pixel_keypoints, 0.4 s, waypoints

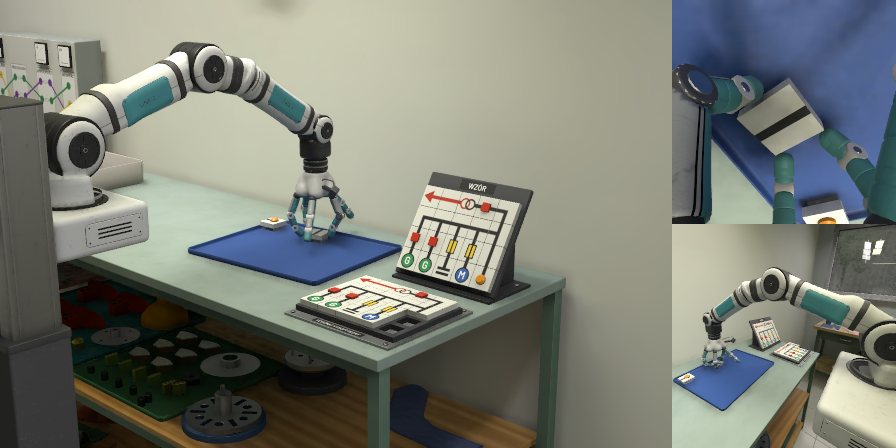R -48 15 2466, 1 96 27, -89 -12 44, 60, tips 0 -38 147, 113 -37 129, 22 31 147, -22 31 147, -113 -36 129. Base. Camera 1574, -1 -96 -27

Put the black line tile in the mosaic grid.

R479439500495512500465506501t500500500i500500500m500500499r500500500l500500500 B500500500
